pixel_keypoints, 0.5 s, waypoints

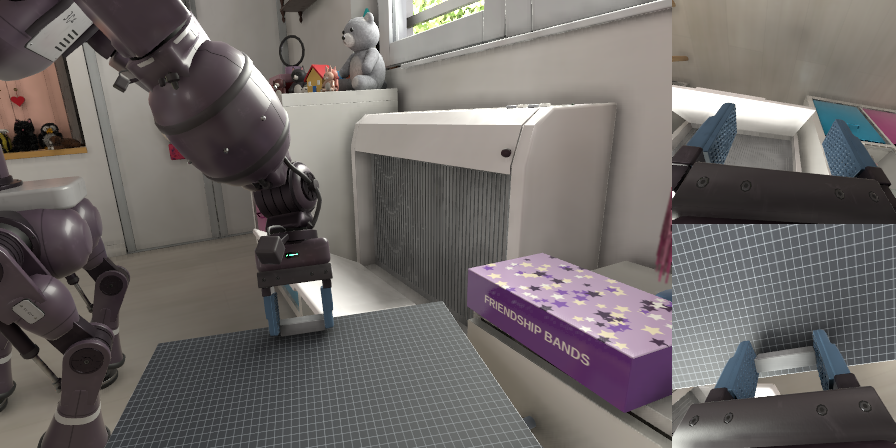R -45 127 529, 13 99 -8, -99 13 -5, 59. L -353 -219 902, 7 96 27, -37 -23 90, 94. Camera 707, -6 -96 -27

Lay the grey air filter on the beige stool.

R463566512499697499446707493 L334269500
